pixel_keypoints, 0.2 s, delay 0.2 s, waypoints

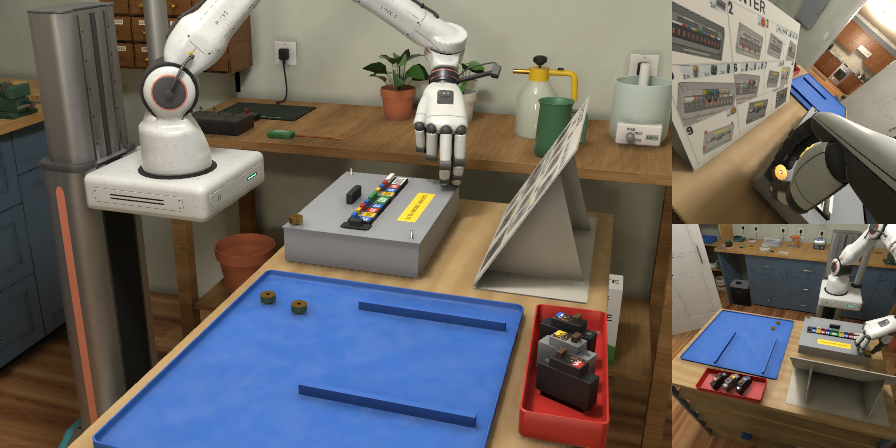R 245 -105 1660, 0 93 36, -12 36 -93, 28, tips 20 40 176, 33 90 178, 8 89 177, -14 60 80, -31 59 72. Base. Camera 599, -2 -93 -36

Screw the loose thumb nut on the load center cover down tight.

R614344501603422499621430502t500500500i500500500m500500500r501500500l499500500 B500500500
